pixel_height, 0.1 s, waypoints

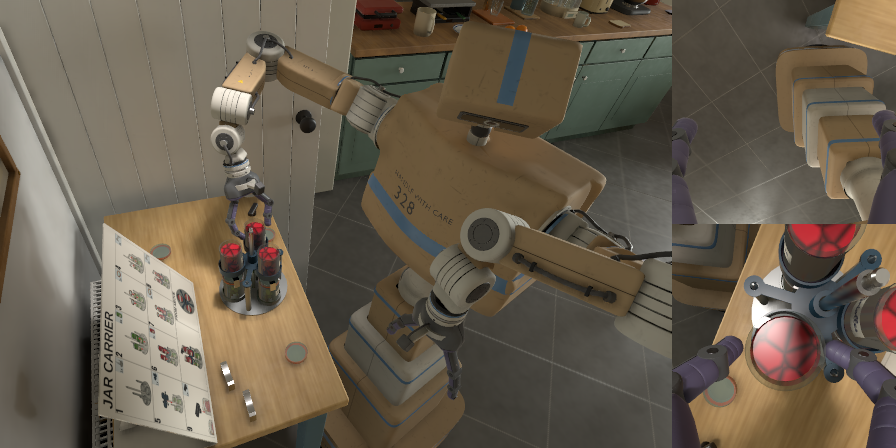R -126 780 760, 26 93 -28, -73 0 -68, 60, tips 0 -39 146, 0 38 146. L 220 681 371, 0 100 0, -62 0 79, 126, tips 0 75 146, 0 -74 147. Base. Camera 955, 7 70 71, 99 -10 0

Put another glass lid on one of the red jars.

R253227175500500500503t500499500i500503500 L420358273501499500500
